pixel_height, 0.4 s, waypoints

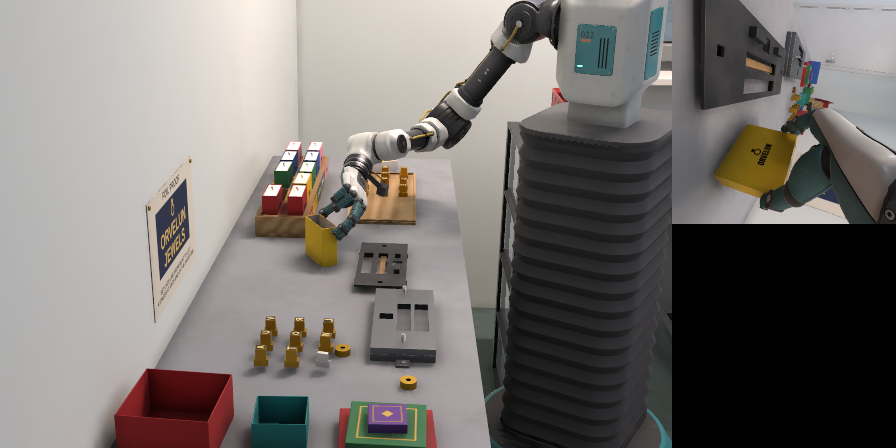R -17 659 1829, -71 59 -38, 46 -1 -89, 86, tips 14 -3 125, 24 98 126, 6 98 125, -11 43 56, -22 41 51. Base. Camera 738, 0 34 94, 100 0 0

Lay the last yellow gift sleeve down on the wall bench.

R327225076500500500507t500494500i500503499m500506500r500500500l500500500 B500500500
